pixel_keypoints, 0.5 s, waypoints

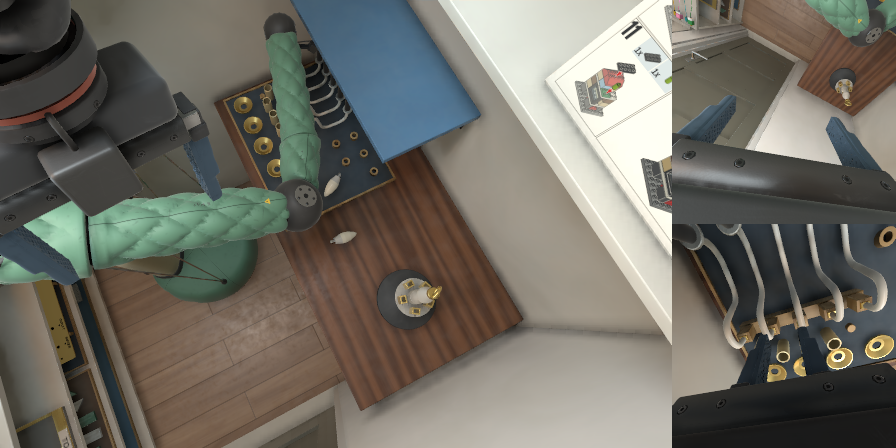R -146 -464 1187, 1 23 97, 39 90 -22, 34. L -152 -1 287, -5 51 86, 77 -53 36, 110. Base. Camera 1215, 2 -24 -97

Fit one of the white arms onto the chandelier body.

R450238528452266525459285526 L207313500 B500500500
